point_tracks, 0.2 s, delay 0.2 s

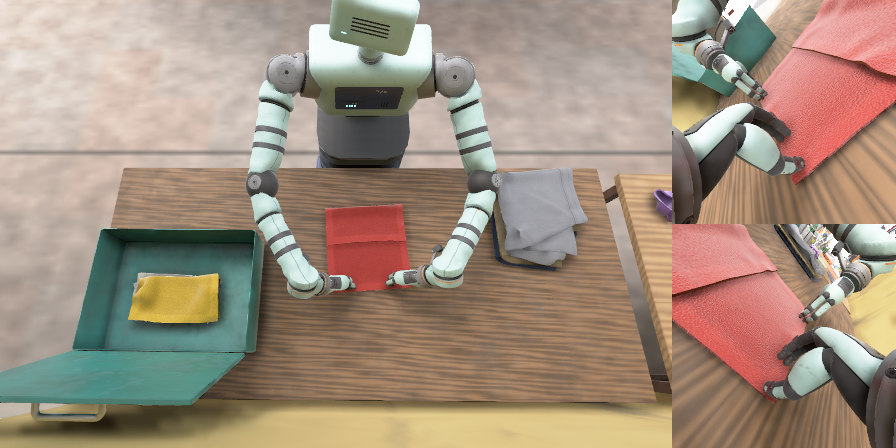R 11 190 1120, 1 33 94, 100 -6 1, 35, tips 13 15 104, 17 63 105, 4 63 105. L 198 177 1123, 1 33 94, 100 -6 1, 35, tips 13 -15 105, 18 -63 106, 3 -63 105. Base. Camera 1135, -1 -33 -94
0: (338.5, 277.2, 1.007)
1: (329.8, 285.2, 1.120)
2: (347.6, 284.1, 1.120)
3: (0.013, 0.015, 0.104)
4: (0.017, 0.063, 0.105)
5: (0.004, 0.063, 0.105)
10: (405.7, 272.2, 1.010)
11: (407.7, 279.5, 1.123)
12: (390.2, 280.6, 1.122)
13: (0.013, -0.015, 0.105)
14: (0.018, -0.063, 0.106)
15: (0.003, -0.063, 0.105)
base: (0.000, 0.000, 0.000)

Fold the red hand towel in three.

0: (339.3, 277.3, 1.009)
1: (332.5, 285.1, 1.122)
2: (346.2, 284.3, 1.122)
3: (0.013, 0.022, 0.104)
4: (0.018, 0.055, 0.106)
5: (0.004, 0.056, 0.105)
10: (404.8, 272.6, 1.011)
11: (404.5, 280.0, 1.125)
12: (391.8, 280.7, 1.124)
13: (0.013, -0.023, 0.105)
14: (0.018, -0.052, 0.106)
15: (0.003, -0.055, 0.106)
